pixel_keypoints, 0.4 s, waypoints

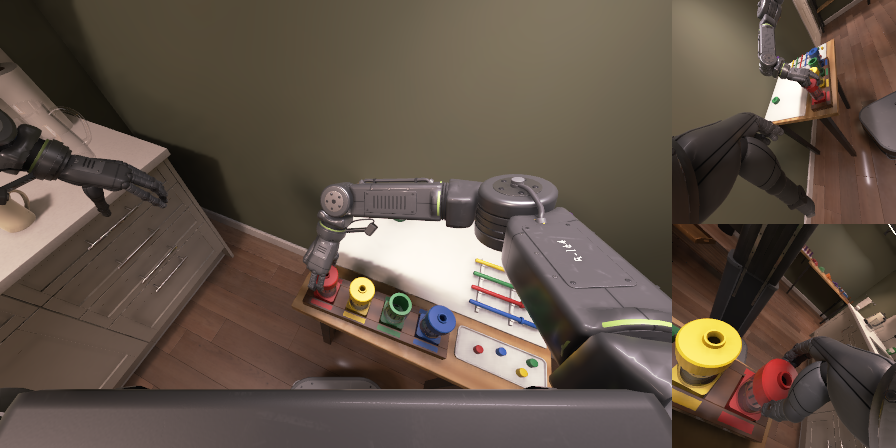R -24 124 625, 1 57 82, -49 72 -49, 52, tips 13 9 104, 19 73 105, 5 73 105, -8 36 47, -18 35 43. L -390 -32 498, -1 57 82, -97 21 -16, 81, tips 13 10 103, 18 -89 104, 3 -90 105, -11 -90 102, -24 -88 86. Base. Head 0 55. Camera 1559, 0 -57 -82

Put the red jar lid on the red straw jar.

R487539500499564489480585513t503538488i499479498m499480496r500499501l501499501 L250402500270481499327466500 B501500500 E502500
